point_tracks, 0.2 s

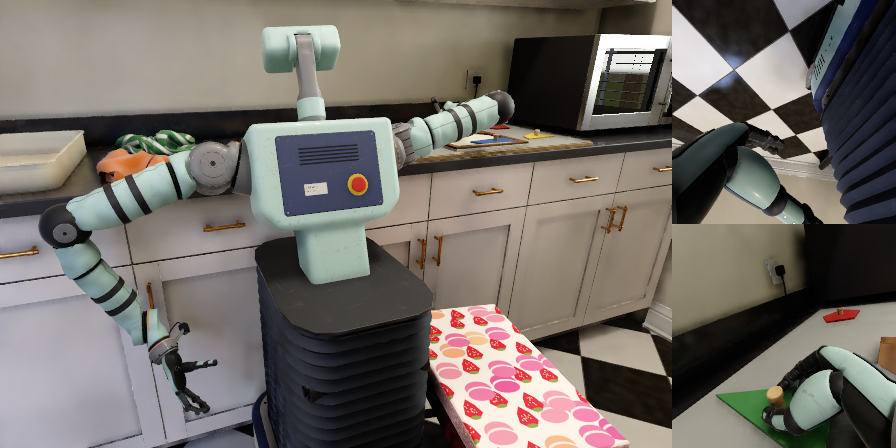R 372 -365 1641, -52 21 83, 80 -22 56, 11, tips 13 23 104, 13 57 105, 5 36 62. L -281 357 945, 96 13 -23, 16 -98 11, 81, tips 13 10 103, 18 -89 104, 3 -89 105. Base. Camera 1201, 0 -93 -37
0: (455.4, 114.8, 1.542)
1: (429.1, 128.3, 1.633)
2: (434.5, 127.6, 1.650)
3: (0.013, 0.023, 0.104)
4: (0.013, 0.057, 0.105)
5: (0.005, 0.036, 0.062)
10: (160.8, 373.0, 0.973)
11: (212.2, 361.6, 0.951)
12: (203.5, 408.1, 0.940)
13: (0.013, 0.010, 0.103)
14: (0.018, -0.089, 0.104)
15: (0.003, -0.089, 0.105)
base: (0.000, 0.000, 0.000)

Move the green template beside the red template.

0: (455.4, 114.8, 1.542)
1: (429.5, 128.3, 1.634)
2: (434.2, 127.6, 1.649)
3: (0.013, 0.026, 0.104)
4: (0.013, 0.054, 0.105)
5: (0.005, 0.037, 0.062)
